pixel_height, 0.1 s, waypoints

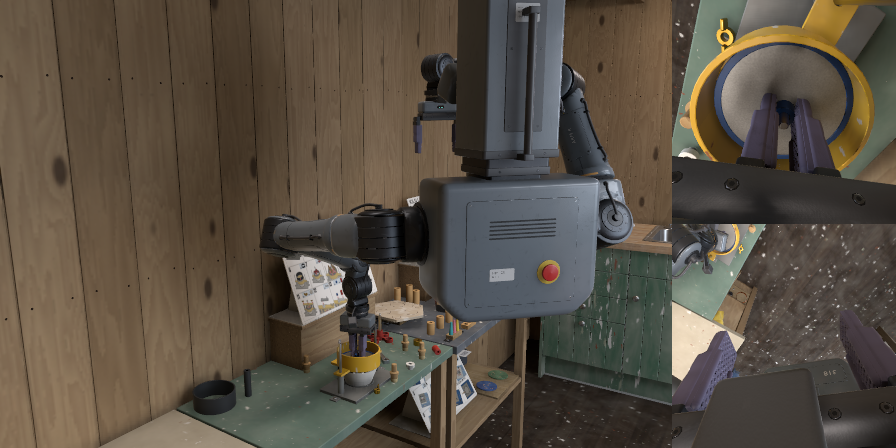R 269 81 1517, 0 100 0, 99 0 16, 94. L 50 682 1557, 0 100 1, -93 0 38, 16. Base. Camera 774, 0 18 98, 100 2 0

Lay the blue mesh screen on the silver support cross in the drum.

R436147693 L357353093499502499511 B500501500
